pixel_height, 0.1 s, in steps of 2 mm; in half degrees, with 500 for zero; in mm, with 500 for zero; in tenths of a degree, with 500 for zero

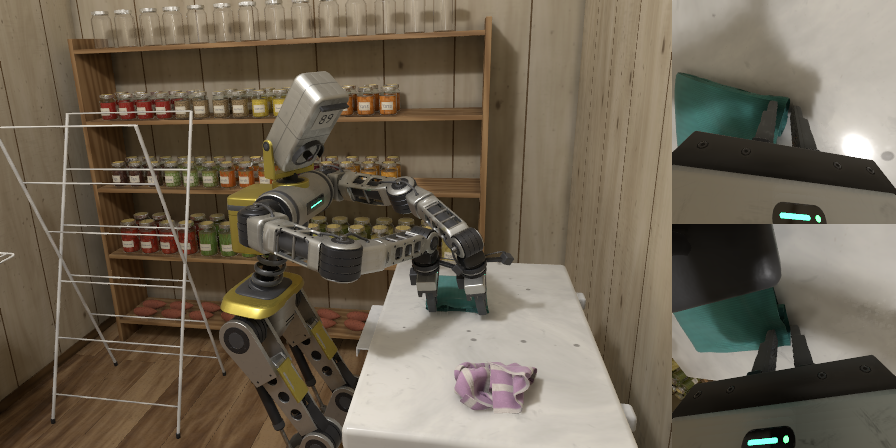R 225 663 1385, 16 95 27, -21 30 -93, 20. L 347 663 1357, 26 93 25, -21 31 -93, 20. Base. Camera 1535, -1 30 95, 100 4 0

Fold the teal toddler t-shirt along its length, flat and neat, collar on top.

R432303435500500500497 L481306435500500500498 B500500500
